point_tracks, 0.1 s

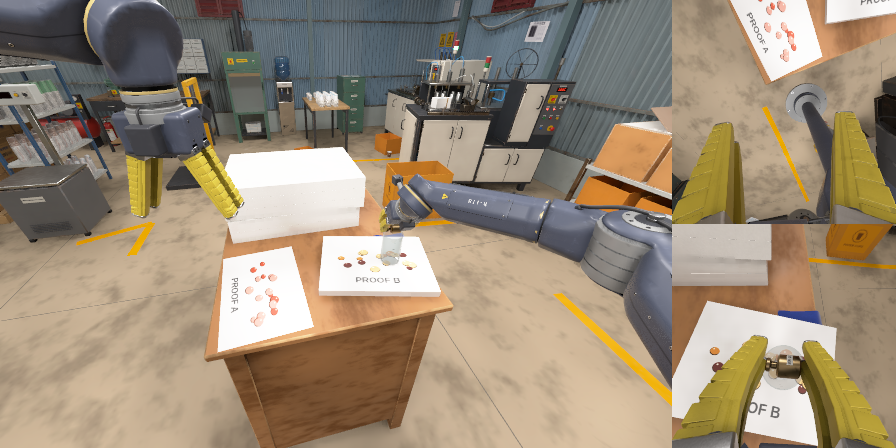R 177 1 838, -7 27 96, 99 -5 9, 41. L -231 -19 429, 0 83 55, 100 2 -3, 110. Camera 620, 0 -83 -55
0: (403.3, 211.6, 0.723)
1: (381.8, 224.0, 0.836)
2: (400.9, 222.9, 0.841)
10: (164.8, 135.6, 0.363)
11: (231.1, 212.1, 0.427)
12: (151.3, 210.8, 0.430)

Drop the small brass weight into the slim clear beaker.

0: (402.9, 214.1, 0.727)
1: (383.0, 226.0, 0.840)
2: (399.1, 225.1, 0.845)
10: (164.9, 135.6, 0.363)
11: (231.2, 212.1, 0.427)
12: (151.3, 210.8, 0.430)
